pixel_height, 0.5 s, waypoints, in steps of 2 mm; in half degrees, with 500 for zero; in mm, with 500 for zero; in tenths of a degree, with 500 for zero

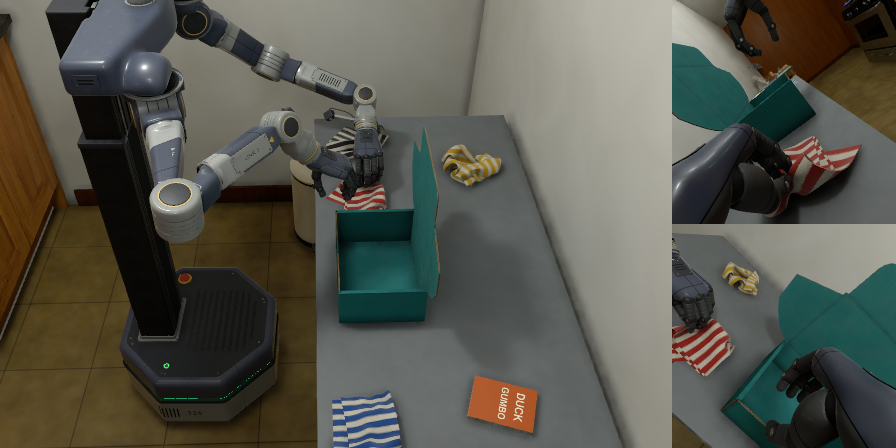R -11 1041 1205, 0 100 0, 98 0 20, 35, tips 15 22 124, 21 71 125, 4 71 125, -13 72 122, -27 74 110. L 65 1205 1430, 0 91 -42, -2 42 91, 0, tips 13 -47 121, 23 -57 126, 3 -57 126, -13 -49 122, -28 -52 109. Base. Camera 2044, 0 69 72, 100 0 0

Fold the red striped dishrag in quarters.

R332189501500500500501t500500500i500500500m500500500r500500500l500500500 L360180414500500500500t507471483i497523489m502512494r500500500l500500500 B500500500
